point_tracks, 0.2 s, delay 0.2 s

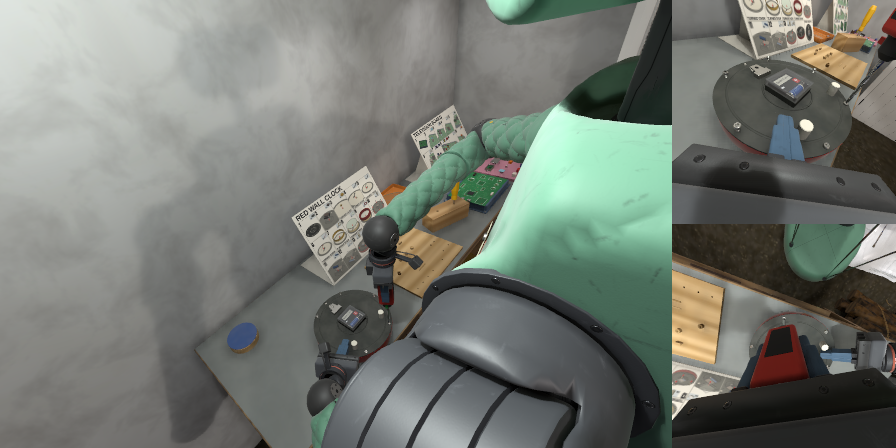R 140 187 874, 16 78 60, -18 62 -76, 42. L 28 354 920, 25 -26 93, 97 0 -26, 0. Base. Camera 888, -16 -78 -60
0: (382.2, 259.1, 0.803)
1: (385.8, 281.5, 0.898)
2: (384.5, 298.8, 0.851)
10: (334.2, 372.2, 0.808)
11: (347.8, 343.8, 0.918)
12: (341.2, 343.2, 0.923)
base: (0.000, 0.000, 0.000)

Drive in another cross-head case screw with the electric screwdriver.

0: (378.0, 241.4, 0.827)
1: (381.8, 266.1, 0.919)
2: (380.1, 279.5, 0.880)
10: (335.2, 373.3, 0.812)
11: (348.8, 346.0, 0.923)
12: (342.2, 345.3, 0.928)
